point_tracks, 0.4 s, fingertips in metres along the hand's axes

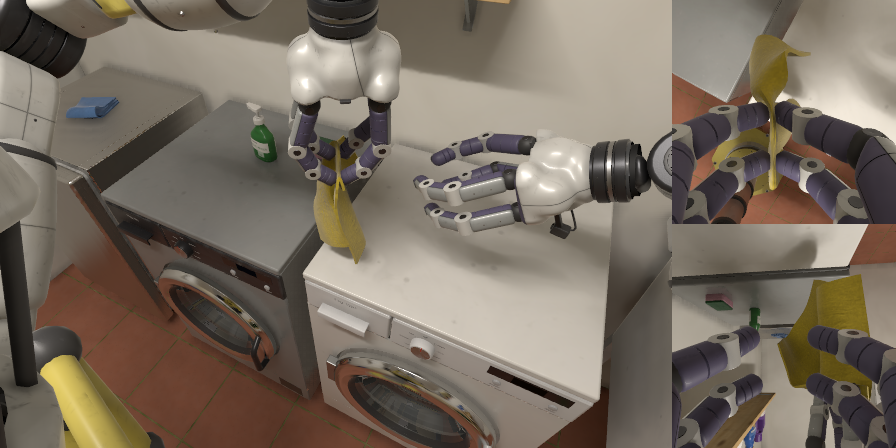R 188 -73 700, -73 -1 69, -54 62 -56, 50, tips 29 -38 235, 29 38 235, -29 38 235, -29 -38 234. L 15 -106 660, 3 58 82, 100 -4 -1, 2, tips 31 0 232, 29 -28 232, -29 -25 232, -29 1 231. Camera 704, -4 -69 -73
0: (507.7, 178.0, 0.618)
1: (446.4, 172.1, 0.720)
2: (431.3, 194.0, 0.681)
3 thumb: (0.029, -0.038, 0.235)
4 index: (0.029, 0.038, 0.235)
5 middle: (-0.029, 0.038, 0.235)
6 ring: (-0.029, -0.038, 0.234)
10: (343.2, 101.9, 0.562)
11: (350.5, 160.2, 0.660)
12: (337.6, 160.7, 0.660)
13 thumb: (0.031, 0.000, 0.232)
14 index: (0.029, -0.028, 0.232)
15 middle: (-0.029, -0.025, 0.232)
16 ring: (-0.029, 0.001, 0.231)

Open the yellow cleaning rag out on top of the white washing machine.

0: (507.6, 178.2, 0.618)
1: (446.4, 172.2, 0.720)
2: (431.2, 194.1, 0.681)
3 thumb: (0.029, -0.037, 0.235)
4 index: (0.029, 0.037, 0.234)
5 middle: (-0.029, 0.037, 0.234)
10: (344.3, 102.7, 0.560)
11: (351.5, 161.3, 0.658)
12: (339.7, 161.7, 0.658)
13 thumb: (0.029, -0.019, 0.222)
14 index: (0.029, 0.000, 0.221)
15 middle: (-0.029, 0.003, 0.220)
16 ring: (-0.029, -0.027, 0.216)
